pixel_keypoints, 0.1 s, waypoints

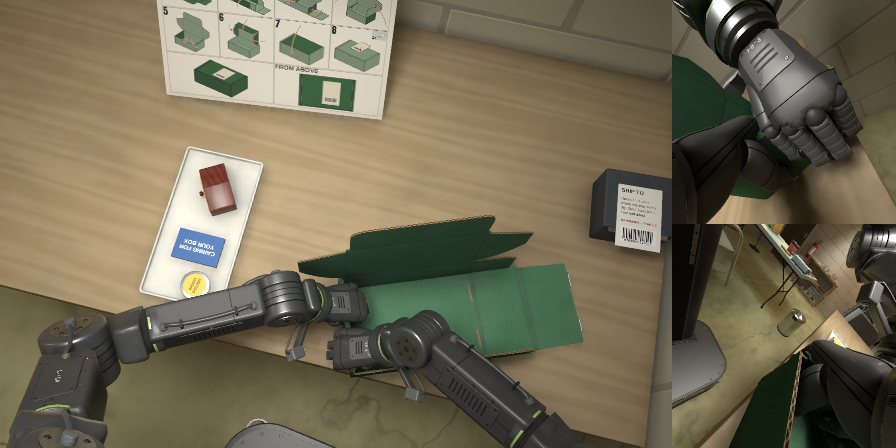R 26 234 1189, -1 30 95, -100 2 -1, 4, tips 13 32 102, 18 47 104, 3 50 103, -10 52 101, -23 53 92. L 20 165 1211, 1 31 95, -99 13 -3, 3, tips 13 -28 104, 17 -43 105, 4 -44 104, -10 -44 103, -24 -45 92. Base. Camera 2043, 0 -32 -95

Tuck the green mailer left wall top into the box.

R517689504523704504506706503t500499500i499502500m500502500r500501500l500501500 L510623512505643510515642510t504466482i499519490m500507496r501506497l500501500 B500500500
